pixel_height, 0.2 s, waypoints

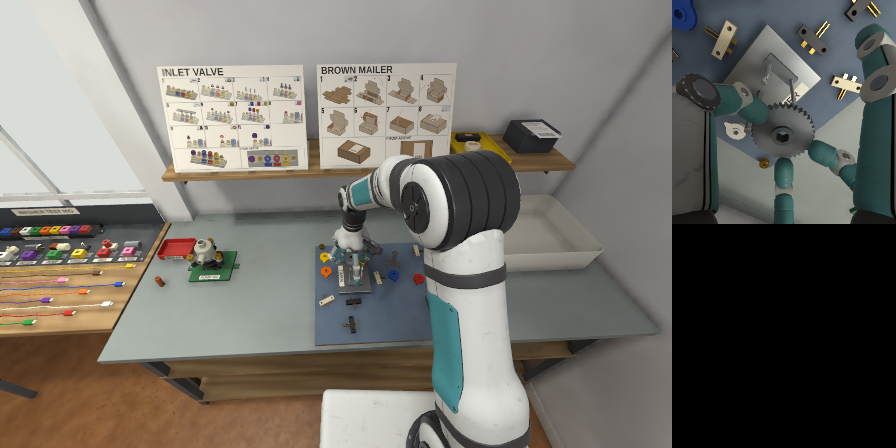R 49 694 540, 0 100 -1, -99 0 15, 47, tips 0 -33 135, 89 -29 145, 18 25 133, -18 24 133, -89 -29 145. Base. Camera 857, 0 71 71, 100 0 0

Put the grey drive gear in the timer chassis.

R354251155501511500485t500506496i500500500m497495497r503495497l500500500 B500500500
